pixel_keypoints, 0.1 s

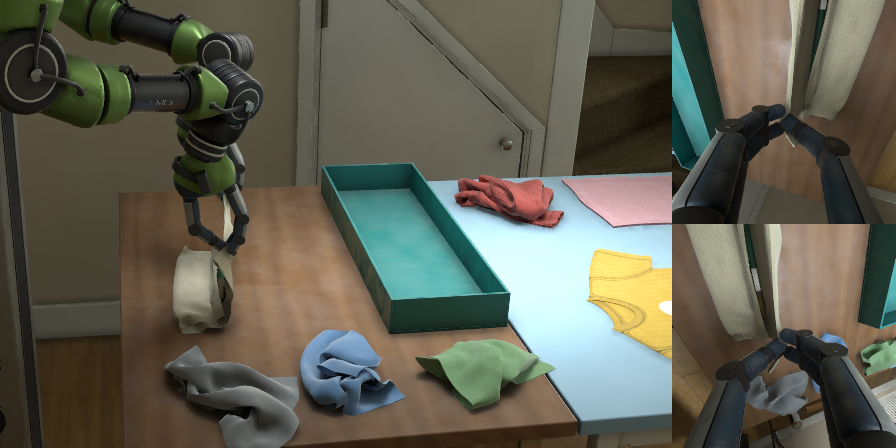R -164 28 1581, 24 88 41, 96 -27 0, 0, tips 0 -7 146, 12 4 147, -12 6 147. L -187 -56 1774, 25 87 42, -96 28 0, 0, tips 0 5 147, 12 -7 147, -12 -6 147. Base. Camera 788, 4 -92 -39

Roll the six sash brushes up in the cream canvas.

R358420498376528498389523499t500516492i500488494m500488494 L356352499374451499386446499t500483491i500513494m500511495 B500500500
